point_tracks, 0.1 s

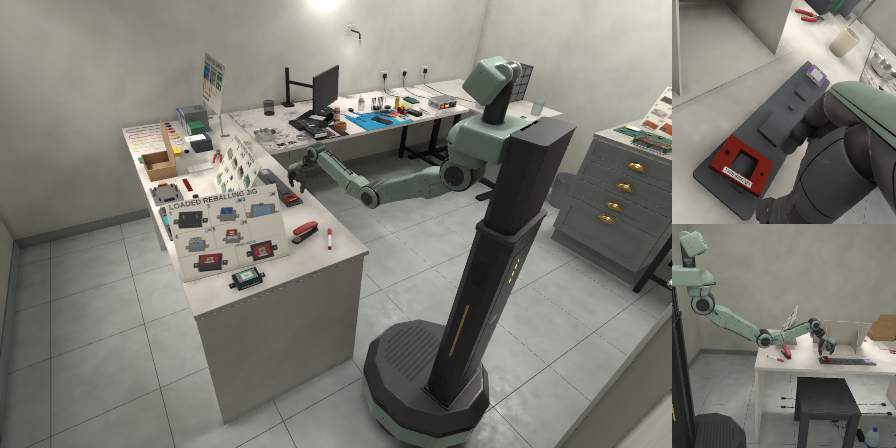R -193 -185 1858, -4 82 58, -68 -45 58, 36, tips 19 18 149, 20 94 150, 8 52 90, -13 48 80. Base. Camera 1019, 4 -81 -58
0: (295.6, 164.0, 1.788)
1: (299.6, 188.1, 1.842)
2: (292.7, 183.8, 1.874)
3: (0.019, 0.018, 0.149)
4: (0.020, 0.094, 0.150)
5: (0.008, 0.052, 0.090)
6: (-0.013, 0.048, 0.080)
base: (0.000, 0.000, 0.000)

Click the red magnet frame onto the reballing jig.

0: (291.8, 166.6, 1.793)
1: (295.9, 190.5, 1.846)
2: (289.0, 186.1, 1.879)
3: (0.020, 0.018, 0.149)
6: (-0.013, 0.048, 0.081)
